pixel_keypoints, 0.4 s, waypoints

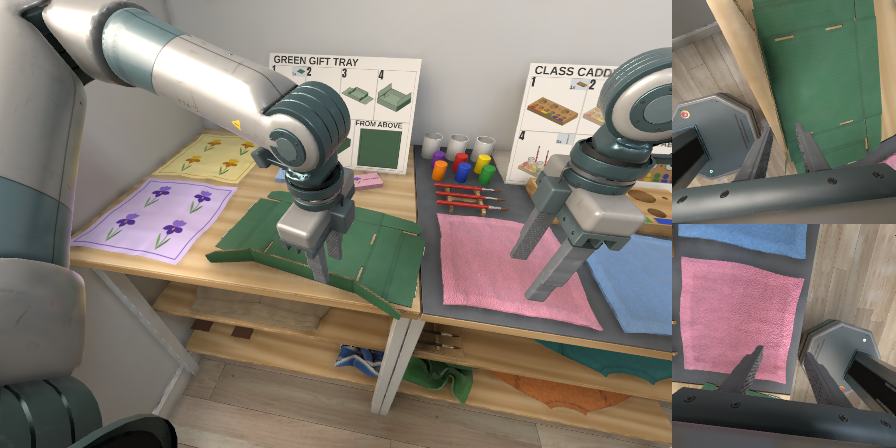R 297 73 437, 0 75 67, -19 65 -73, 70. L -13 69 485, 6 64 76, 43 -71 56, 40. Base. Head 20 42. Camera 446, 0 -74 -67

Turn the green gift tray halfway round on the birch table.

L490524586499565565489601575 E500500
